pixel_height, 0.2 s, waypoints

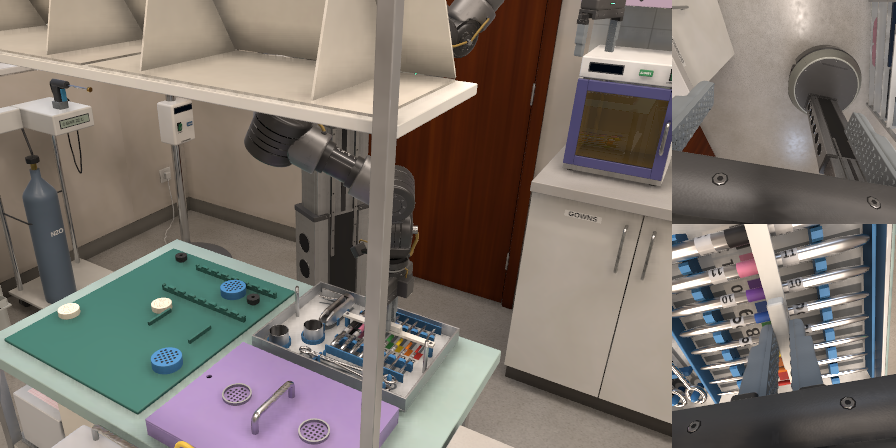R 113 708 1024, 1 100 0, 53 0 85, 11. L 631 250 1521, 0 100 0, -83 0 -56, 110. Base. Camera 760, 1 43 90, 100 -1 0

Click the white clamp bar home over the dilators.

R387322050500500500489 L594048510 B500500500
